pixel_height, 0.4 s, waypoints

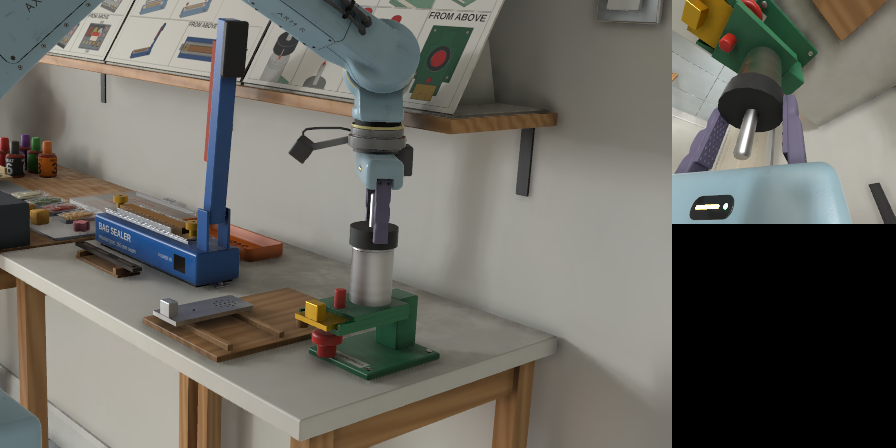R 58 256 1124, 1 100 0, -10 1 99, 58. Base. Camera 425, 1 23 97, 100 -5 0

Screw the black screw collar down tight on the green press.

R370220167501500501512 B500500500
